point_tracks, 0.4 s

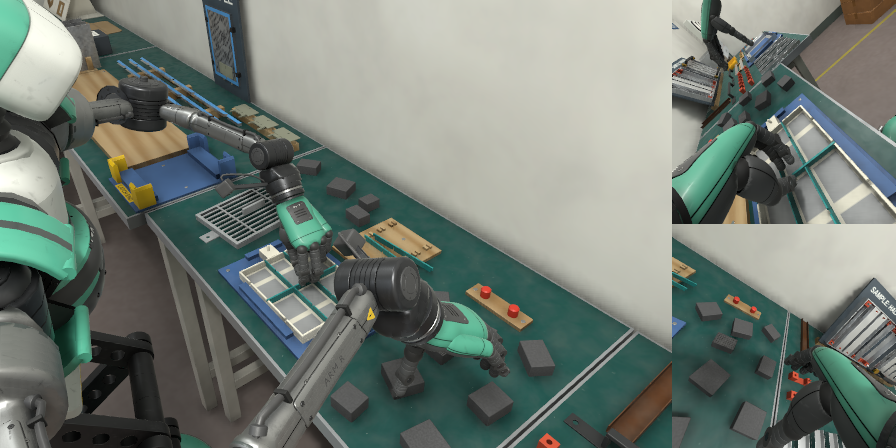R 130 181 652, 2 82 58, 91 -25 33, 96, tips 15 -12 123, 21 106 124, 4 106 125, -13 107 122, -28 104 102. L -60 90 954, 5 83 55, -54 -44 72, 11, tips 15 -33 124, 24 -60 125, 6 -59 125, -10 -41 59, -22 -40 54. Base. Camera 670, -2 -82 -58
0: (451.4, 298.5, 0.582)
1: (399.5, 386.1, 0.633)
2: (479.1, 354.2, 0.671)
3: (0.015, -0.012, 0.123)
4: (0.021, 0.106, 0.124)
5: (0.004, 0.106, 0.125)
6: (-0.013, 0.107, 0.122)
7: (-0.028, 0.104, 0.102)
10: (296.0, 217.2, 0.888)
11: (297.6, 268.5, 0.965)
12: (306.2, 277.4, 0.943)
13: (0.015, -0.033, 0.124)
14: (0.024, -0.060, 0.125)
15: (0.006, -0.059, 0.125)
16: (-0.010, -0.041, 0.059)
17: (-0.022, -0.040, 0.054)
base: (0.000, 0.000, 0.000)

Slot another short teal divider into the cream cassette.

0: (451.4, 298.5, 0.582)
1: (399.5, 386.2, 0.633)
2: (479.1, 354.2, 0.671)
10: (327.0, 193.9, 0.893)
11: (324.0, 247.9, 0.968)
12: (339.9, 253.1, 0.952)
13: (0.015, -0.032, 0.124)
14: (0.024, -0.062, 0.125)
15: (0.006, -0.061, 0.125)
16: (-0.010, -0.041, 0.063)
17: (-0.022, -0.040, 0.057)
